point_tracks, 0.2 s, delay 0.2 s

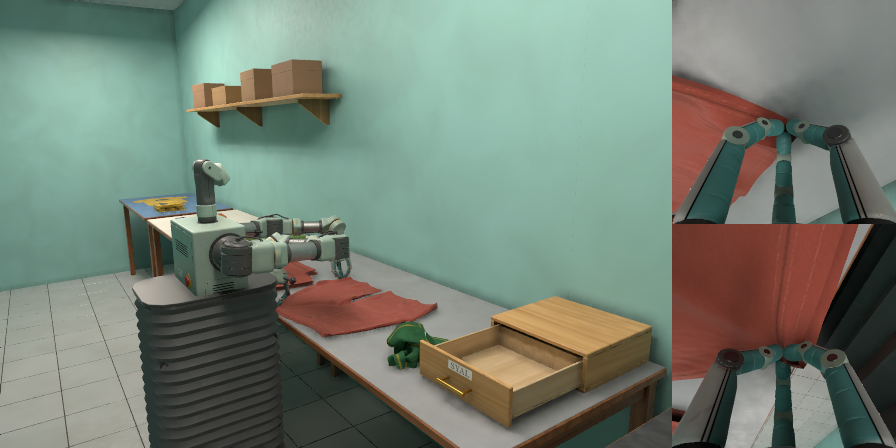R -233 310 1919, -3 98 20, -93 4 -36, 2, tips 0 -10 143, 8 4 143, -8 4 143. L 28 236 2255, 13 96 26, -20 -23 95, 5, tips 0 12 146, 8 -4 145, -9 -5 146. Base. Camera 691, -3 -98 -20
0: (275.0, 273.4, 1.896)
1: (277.5, 302.8, 1.923)
2: (271.9, 303.4, 1.915)
3: (0.000, -0.010, 0.143)
4: (0.008, 0.004, 0.143)
5: (-0.008, 0.004, 0.143)
10: (337.6, 250.0, 2.224)
11: (340.5, 274.0, 2.267)
12: (341.7, 275.8, 2.243)
13: (0.000, 0.012, 0.146)
14: (0.008, -0.004, 0.145)
15: (-0.009, -0.005, 0.146)
base: (0.000, 0.000, 0.000)

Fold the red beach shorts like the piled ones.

0: (274.9, 273.7, 1.896)
1: (280.6, 302.9, 1.928)
2: (268.5, 304.1, 1.910)
3: (0.000, 0.015, 0.127)
4: (-0.022, -0.013, 0.115)
5: (0.023, -0.013, 0.114)
10: (337.6, 250.2, 2.224)
11: (340.6, 274.4, 2.265)
12: (341.6, 275.8, 2.246)
13: (0.000, 0.010, 0.147)
14: (0.007, -0.004, 0.147)
15: (-0.006, -0.003, 0.147)
